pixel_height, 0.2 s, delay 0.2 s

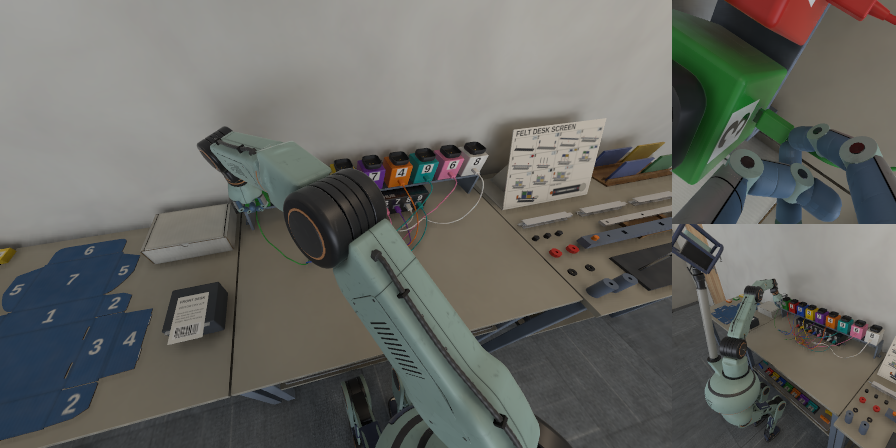R -258 496 517, -5 95 30, 22 30 -93, 18, tips 0 28 102, 7 9 145, -6 9 145. Base. Camera 644, 0 75 66, 100 0 0

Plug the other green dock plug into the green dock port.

R254201149501500501487t500500500i488488491m511489492 B500500500
